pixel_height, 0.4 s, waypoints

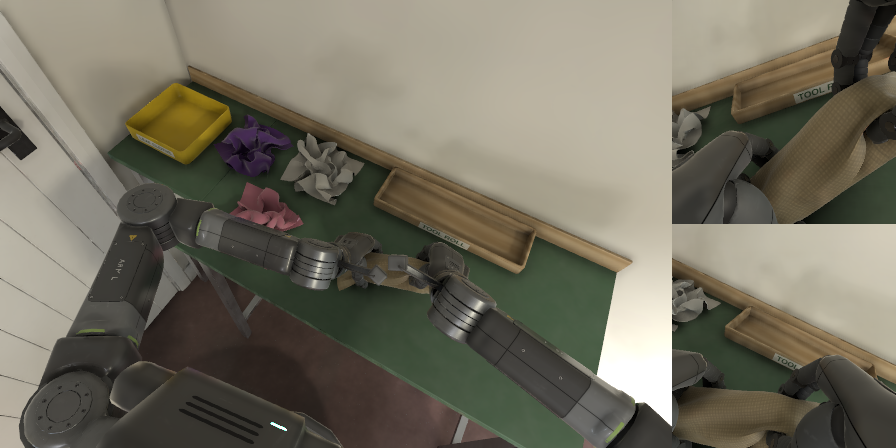R 183 685 314, -23 96 18, 48 -5 88, 18, tips 16 32 123, 23 66 125, 6 65 125, -10 43 56, -22 42 51. L 99 758 351, 31 95 -10, -38 2 -92, 48, tips 15 -17 125, 23 -83 126, 7 -76 126, -10 -40 66, -22 -39 60. Base. Camera 775, 3 85 52, 100 -4 0

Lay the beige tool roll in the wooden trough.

R416272090500500500485t501510497i499495499m500495498r500499500l501499501 L368270017500500500478t500494500i500507500m500508500r500500500l500500500 B500500500
